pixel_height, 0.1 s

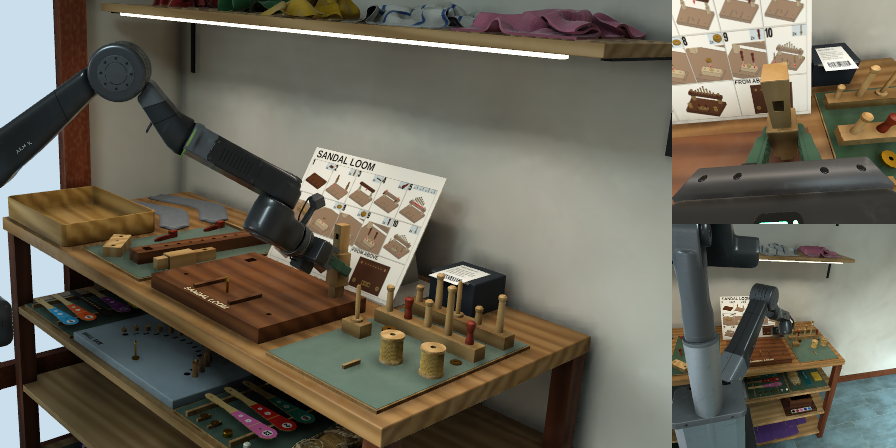R 30 533 1614, 61 56 56, 68 0 -74, 33. Base. Camera 626, 1 26 96, 100 -5 0

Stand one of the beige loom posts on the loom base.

R335267092504500496468 B500500500
